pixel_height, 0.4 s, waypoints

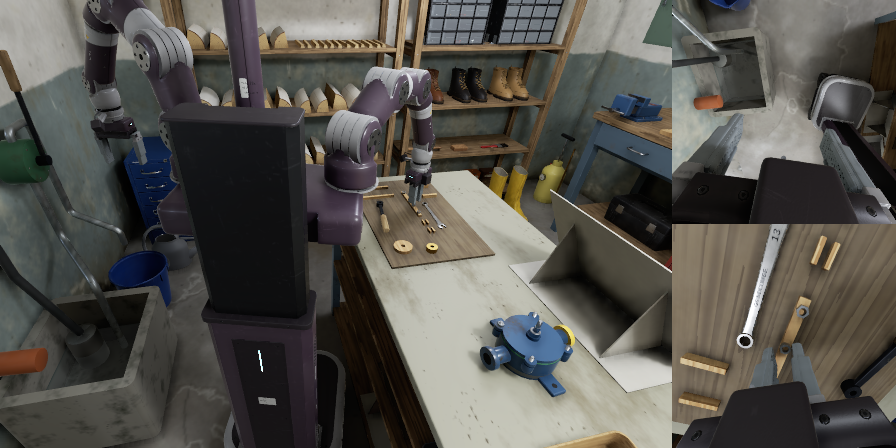R 309 668 1157, 1 100 0, -73 0 -68, 21. L -626 454 997, 0 100 0, 100 0 -8, 94. Base. Camera 716, 1 56 83, 100 -2 0

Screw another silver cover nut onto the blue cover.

R413200040500501500500 L125158263 B500500500
